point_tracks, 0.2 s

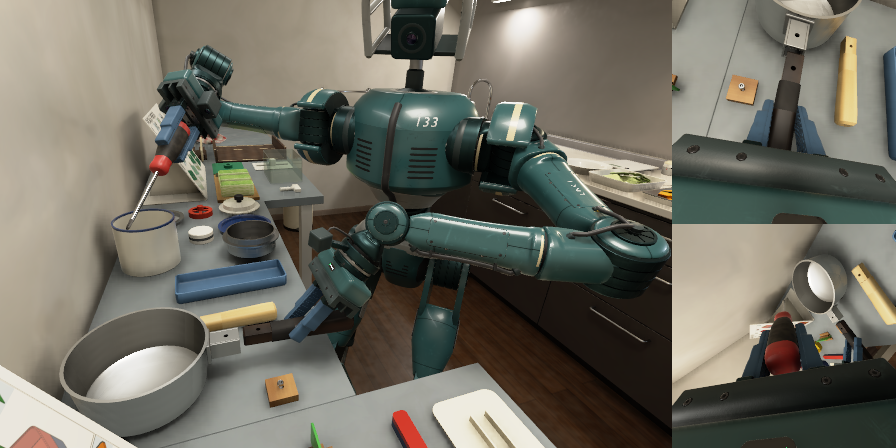R -260 -122 581, -13 83 -54, 24 55 80, 29. L -61 155 561, -66 74 9, -33 -40 86, 27. Base. Camera 1280, 3 -91 -40
0: (196.1, 96.7, 0.645)
1: (161.4, 134.3, 0.561)
2: (179.9, 156.6, 0.601)
10: (347.7, 267.0, 0.550)
11: (291.8, 314.9, 0.581)
12: (299.1, 334.5, 0.540)
base: (0.000, 0.000, 0.000)

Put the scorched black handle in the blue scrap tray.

0: (196.1, 96.4, 0.646)
1: (166.9, 140.5, 0.573)
2: (174.8, 150.1, 0.590)
10: (339.9, 250.6, 0.568)
11: (288.0, 302.6, 0.588)
12: (290.8, 310.2, 0.571)
